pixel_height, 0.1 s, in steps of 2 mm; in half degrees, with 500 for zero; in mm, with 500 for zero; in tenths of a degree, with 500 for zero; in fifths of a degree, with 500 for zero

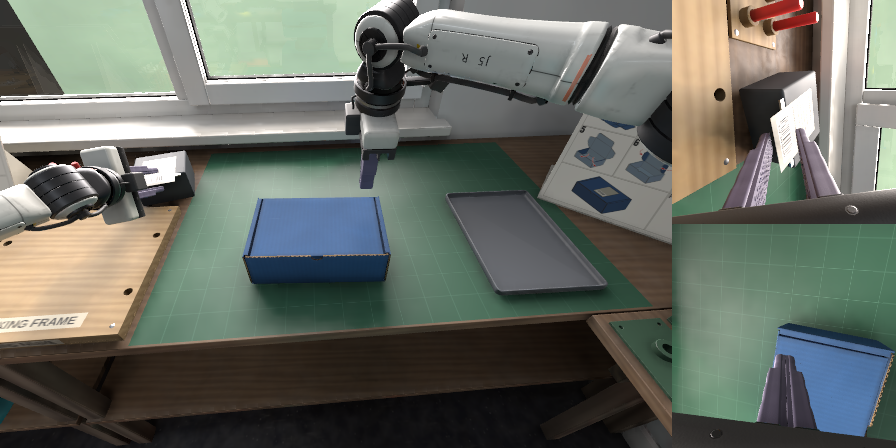R 58 327 464, -1 97 24, 4 24 -97, 0. L -408 386 548, -11 52 85, -18 -85 50, 30. Base. Head -5 43. Camera 1229, 0 69 73, 100 0 0

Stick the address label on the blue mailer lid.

R366180451500500500504 L152179422500500500496 B500500500
